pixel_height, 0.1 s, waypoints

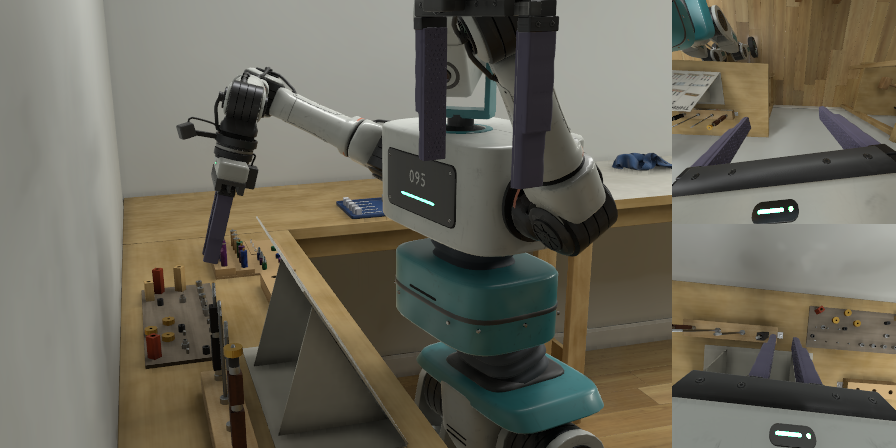R -219 392 1256, -26 96 -6, -20 1 98, 29. L 117 127 660, 0 100 0, 42 0 -91, 128. Base. Camera 635, -1 27 96, 100 2 0

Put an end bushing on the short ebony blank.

R209252234501504500500 L472157508500500500500 B500500500
